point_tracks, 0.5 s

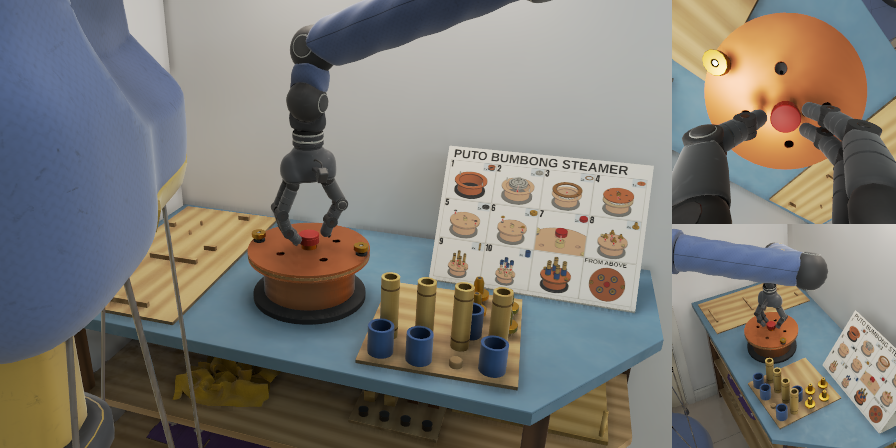R -53 12 1332, 0 92 40, -95 13 -29, 44, tips 0 -34 176, 15 33 178, -15 33 178. Base. Camera 696, 0 -92 -40
0: (307.8, 172.8, 1.284)
1: (324.0, 226.8, 1.341)
2: (293.6, 231.1, 1.322)
3: (0.000, -0.034, 0.176)
4: (0.015, 0.033, 0.178)
5: (-0.015, 0.033, 0.178)
base: (0.000, 0.000, 0.000)

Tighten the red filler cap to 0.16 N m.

0: (306.9, 172.5, 1.285)
1: (312.9, 222.4, 1.362)
2: (303.0, 234.9, 1.305)
5: (-0.015, 0.032, 0.178)
